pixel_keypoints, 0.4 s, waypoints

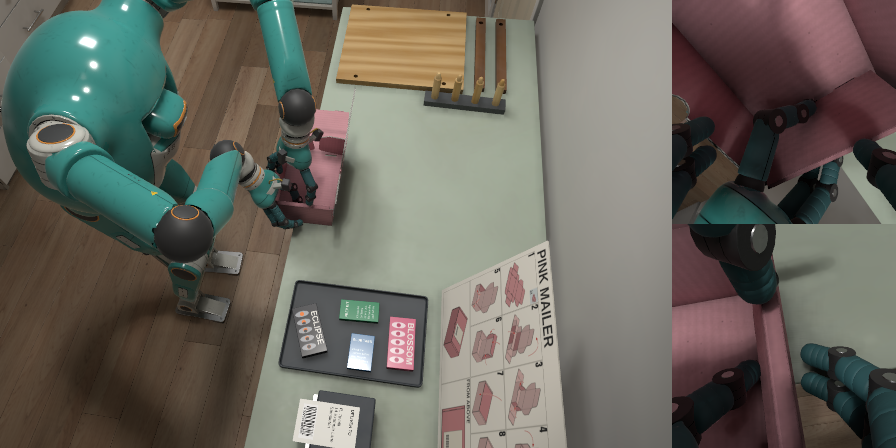R -95 -23 1258, 58 51 64, -26 86 -45, 28, tips 0 -25 146, 12 20 147, -12 20 147. L -102 -91 1223, -11 59 80, 70 62 -37, 100, tips 0 60 145, 12 -58 147, -12 -58 147. Base. Camera 1095, -3 -51 -86

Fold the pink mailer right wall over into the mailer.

R428444501464475500459496502t500504499i500499500m500499500 L462395514475470519439419512t500501501i500500500m500500500 B500500500
